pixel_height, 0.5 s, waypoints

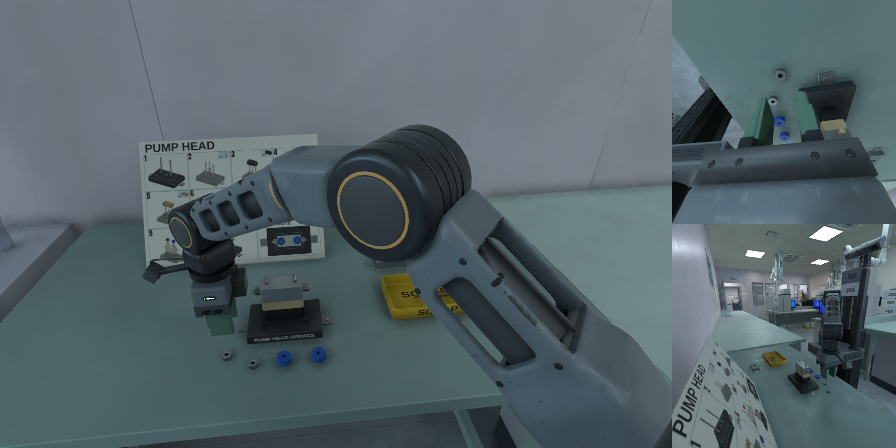R -200 458 489, 0 100 0, -10 0 99, 30. Base. Camera 544, -1 49 87, 100 2 0

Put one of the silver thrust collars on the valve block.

R225351013500500500500 B500500500
